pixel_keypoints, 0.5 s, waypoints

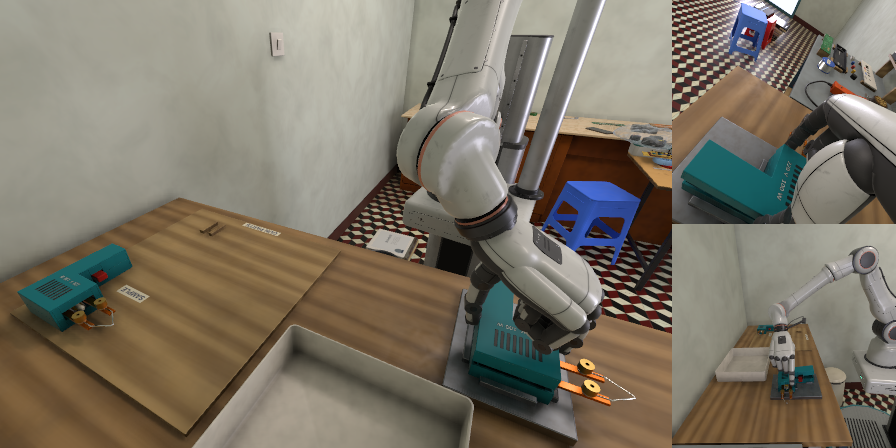R 259 148 451, 5 80 59, 90 22 -38, 63, tips 21 9 177, 21 124 178, 9 64 89, -15 61 79, -31 59 72. Base. Camera 433, 0 -86 -51

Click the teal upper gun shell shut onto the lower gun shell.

R706572512652648503704673517t501532497i502468497m500500500r500500500l501500500 B500500500
